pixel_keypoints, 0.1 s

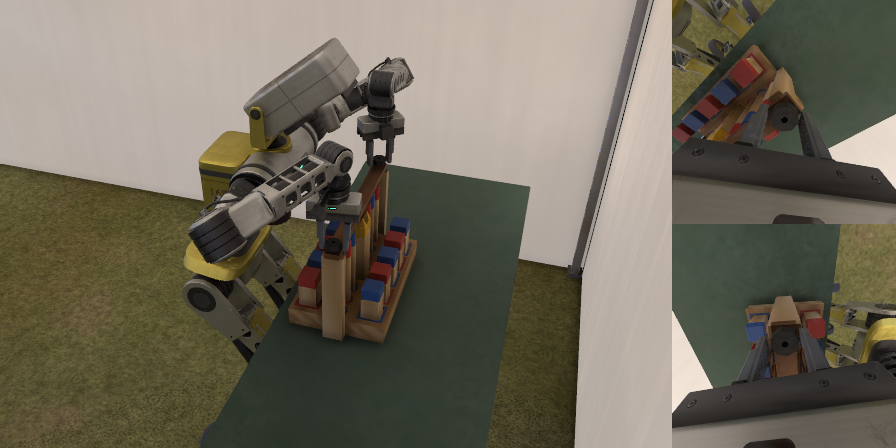R -4 41 1489, 0 82 57, -99 -9 12, 41. L 112 -168 1789, 0 83 56, 94 -19 28, 41. Base. Camera 1162, 0 -82 -57

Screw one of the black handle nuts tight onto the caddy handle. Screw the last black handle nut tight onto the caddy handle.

R497457500510523508484531492 L544339500549396506534409494 B500500500
